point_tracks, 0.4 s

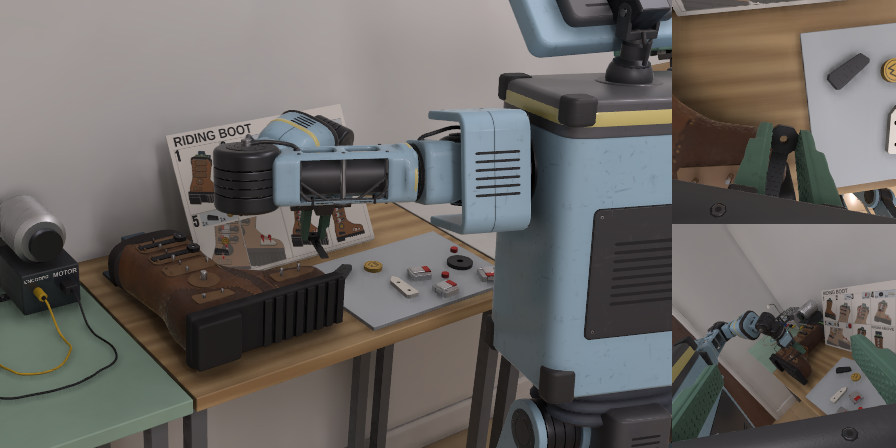R 553 -328 1939, -99 8 -12, -13 -8 99, 110. L -42 14 1905, -13 75 65, 96 -7 28, 21. Base. Camera 978, 5 -91 -42
0: (693.1, 43.1, 1.954)
1: (646.9, 44.0, 1.875)
2: (618.2, 49.9, 2.003)
10: (320.2, 179.8, 1.827)
11: (323.1, 229.8, 1.911)
12: (301.4, 231.5, 1.899)
base: (0.000, 0.000, 0.000)

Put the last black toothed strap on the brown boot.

0: (693.1, 43.0, 1.953)
1: (646.8, 44.0, 1.875)
2: (618.1, 49.9, 2.003)
10: (268.2, 172.2, 1.801)
11: (280.1, 225.5, 1.877)
12: (263.4, 223.2, 1.883)
